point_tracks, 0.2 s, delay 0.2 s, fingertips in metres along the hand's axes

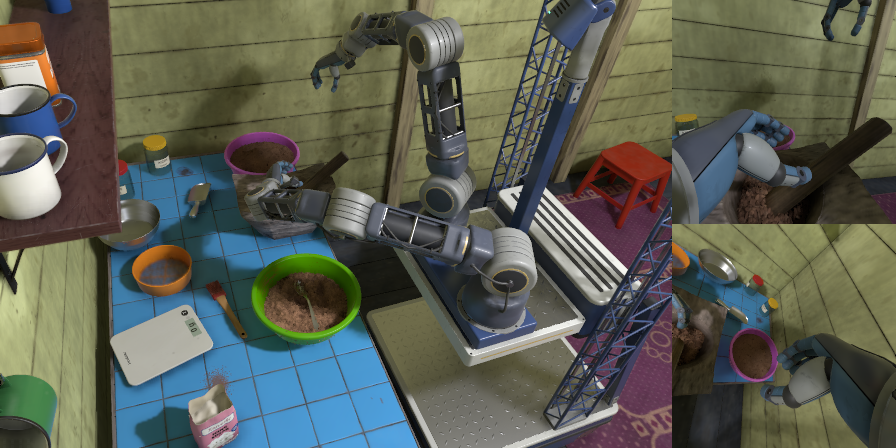R -31 -405 1603, -5 74 68, -93 -28 23, 35, tips 13 15 104, 17 64 105, 3 63 105, -10 64 102. L -124 -145 1606, 62 -1 79, 50 77 -39, 52, tips 12 -7 104, 18 -71 105, 4 -72 105, -10 -72 102. Camera 1202, 5 -74 -67
0: (326.1, 47.0, 1.522)
1: (333.1, 87.8, 1.597)
2: (315.8, 83.7, 1.610)
3 thumb: (0.013, 0.015, 0.104)
4 index: (0.017, 0.064, 0.105)
5 middle: (0.003, 0.063, 0.105)
6 ring: (-0.010, 0.064, 0.102)
10: (263.7, 171.3, 1.512)
11: (298.7, 183.1, 1.592)
12: (287.3, 165.2, 1.620)
13 thumb: (0.012, -0.007, 0.104)
14 index: (0.018, -0.071, 0.105)
15 middle: (0.004, -0.072, 0.105)
16 ring: (-0.010, -0.072, 0.102)

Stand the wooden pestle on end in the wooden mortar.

0: (326.1, 47.0, 1.522)
1: (333.2, 87.9, 1.597)
2: (315.7, 83.7, 1.610)
3 thumb: (0.012, 0.016, 0.104)
10: (257.9, 161.9, 1.477)
11: (294.1, 174.5, 1.557)
12: (282.5, 156.4, 1.585)
13 thumb: (0.013, -0.008, 0.104)
